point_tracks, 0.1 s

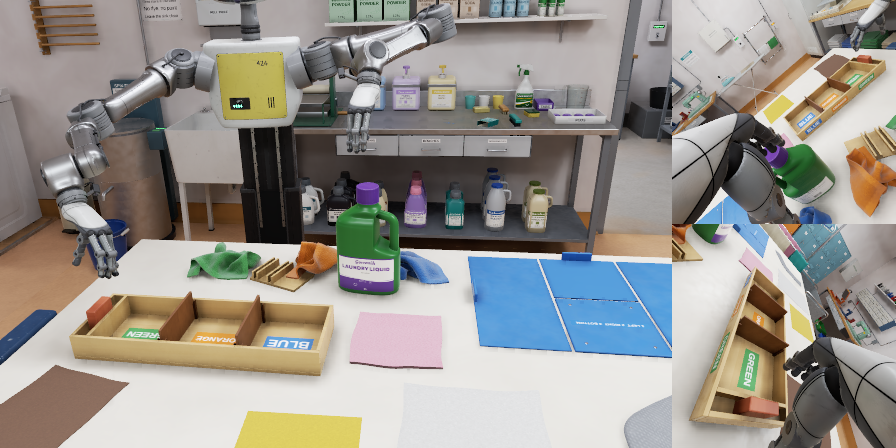R -560 97 1289, -9 98 18, 84 17 -52, 104, tips 9 -10 133, 25 112 135, 7 113 135, -11 113 131. L 60 -220 1471, 4 92 40, 26 -39 88, 104, tips 9 10 133, 25 -112 135, 7 -113 135, -11 -113 131. Base. Camera 746, -4 -92 -40
0: (94.8, 214.0, 1.268)
1: (78.3, 259.4, 1.321)
2: (111.1, 270.3, 1.258)
3: (0.009, -0.010, 0.133)
4: (0.025, 0.112, 0.135)
5: (0.007, 0.113, 0.135)
6: (-0.011, 0.113, 0.131)
10: (356.6, 94.4, 1.424)
11: (362.8, 134.3, 1.526)
12: (352.1, 146.3, 1.417)
13: (0.009, 0.010, 0.133)
14: (0.025, -0.112, 0.135)
15: (0.007, -0.113, 0.135)
16: (-0.011, -0.113, 0.131)
base: (0.000, 0.000, 0.000)

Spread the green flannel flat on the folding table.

0: (95.1, 214.0, 1.268)
1: (78.6, 259.4, 1.321)
2: (111.4, 270.4, 1.257)
5: (0.007, 0.113, 0.136)
10: (356.8, 94.5, 1.424)
11: (363.0, 134.3, 1.526)
12: (352.3, 146.3, 1.417)
base: (-0.005, 0.012, -0.079)
